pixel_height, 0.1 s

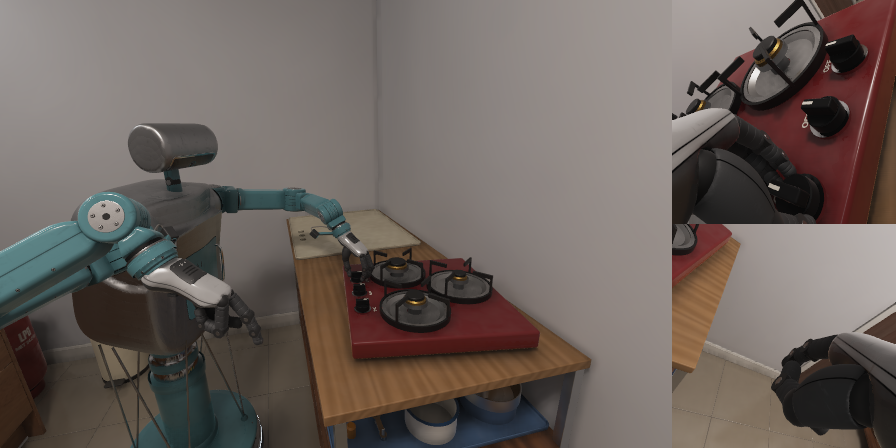R -198 296 401, 0 100 0, 97 0 -23, 0, tips 32 78 95, 29 110 121, 5 40 64. L 43 448 911, 0 100 0, -81 0 58, 34, tips 15 -22 125, 21 -72 126, 4 -70 125. Base. Camera 529, -1 29 96, 100 5 0

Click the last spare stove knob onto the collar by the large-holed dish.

R214340233t500500500i500500500m500500500 L355272089500500500507t500505500i500494500m500495500
